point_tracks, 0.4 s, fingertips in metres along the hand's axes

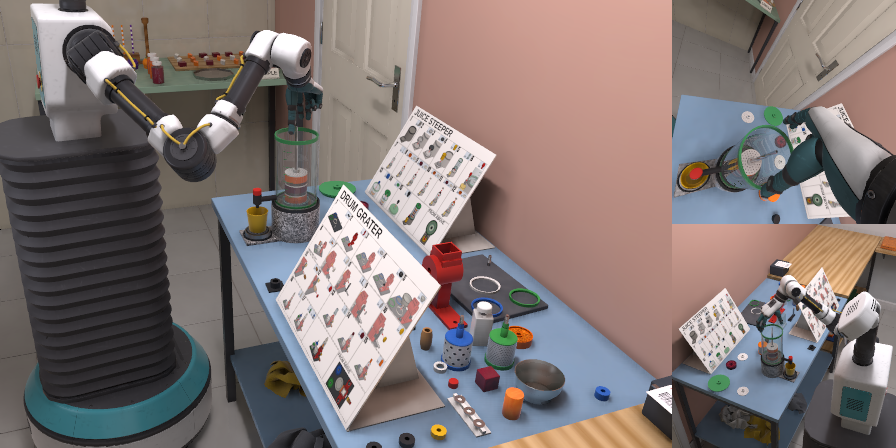R -93 -253 1640, -3 88 47, 23 -45 86, 96, tips 15 -12 123, 23 105 125, 6 105 125, -10 41 65, -21 39 60. Base. Camera 822, 4 -89 -45
0: (297.9, 73.2, 1.583)
1: (290.8, 128.7, 1.590)
2: (303.9, 113.8, 1.690)
3 thumb: (0.015, -0.012, 0.123)
4 index: (0.023, 0.105, 0.125)
5 middle: (0.006, 0.105, 0.125)
6 ring: (-0.010, 0.041, 0.065)
7 little: (-0.021, 0.039, 0.060)
base: (0.000, 0.000, 0.000)

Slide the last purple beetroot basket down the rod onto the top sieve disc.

0: (305.4, 69.7, 1.584)
1: (298.3, 123.8, 1.600)
2: (310.9, 111.8, 1.681)
3 thumb: (0.015, 0.004, 0.124)
4 index: (0.024, 0.093, 0.126)
5 middle: (0.006, 0.094, 0.126)
7 little: (-0.021, 0.040, 0.060)
